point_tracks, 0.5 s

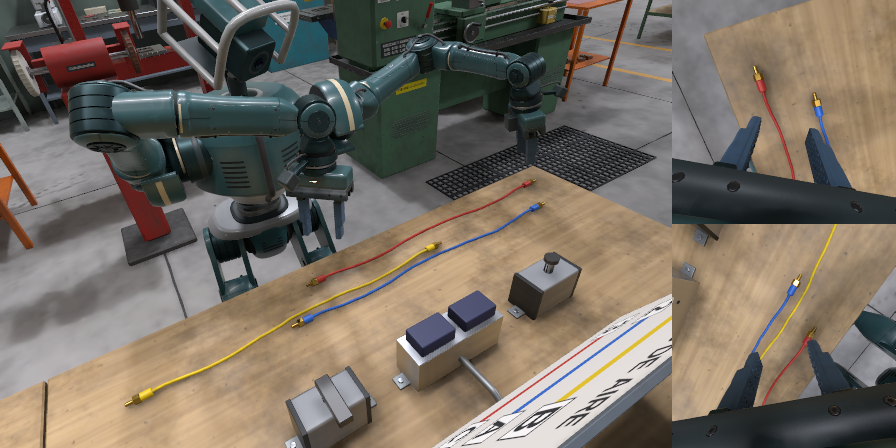R -24 10 751, 6 87 49, -95 -10 29, 52. L 472 -175 1011, 27 78 57, -1 59 -80, 51. Base. Camera 632, -9 -80 -59
0: (317.0, 167.7, 0.692)
1: (340.8, 230.5, 0.741)
2: (304.2, 226.6, 0.761)
10: (525.1, 107.3, 0.942)
11: (530.5, 159.3, 0.982)
12: (519.9, 146.3, 1.039)
base: (0.000, 0.000, 0.000)

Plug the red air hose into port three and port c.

0: (321.3, 182.7, 0.742)
1: (330.8, 244.1, 0.784)
2: (310.6, 234.9, 0.813)
10: (527.2, 115.0, 0.967)
11: (534.4, 161.5, 1.019)
12: (521.5, 152.8, 1.061)
